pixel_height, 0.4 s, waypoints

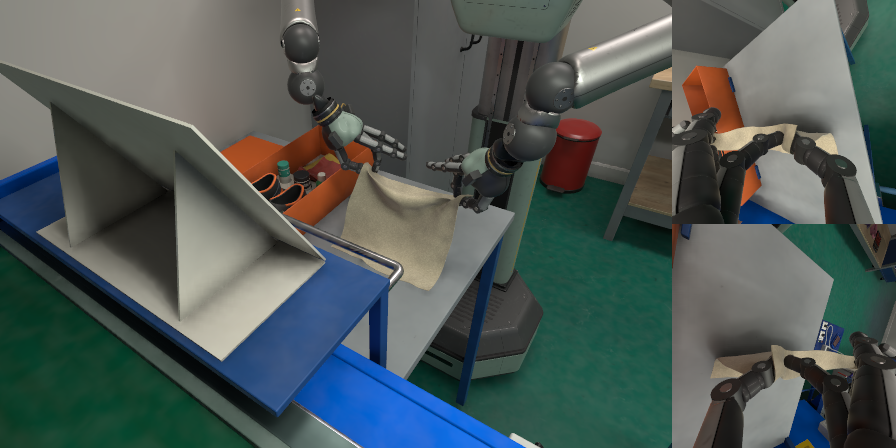R 51 533 891, 56 82 -8, 81 -56 -18, 0, tips 0 -10 144, 23 80 145, 0 7 145, -23 88 141. L 227 533 765, -25 82 51, 41 57 -71, 0, tips 0 10 144, 23 -78 145, 0 -7 145, -23 -86 142. Base. Camera 711, -3 61 79, 100 5 0

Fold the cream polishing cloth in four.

Rt500507497i500499500m500491496r500500499 L459195178499500501500t500494498i500500500m500509496r500498499 B500500500
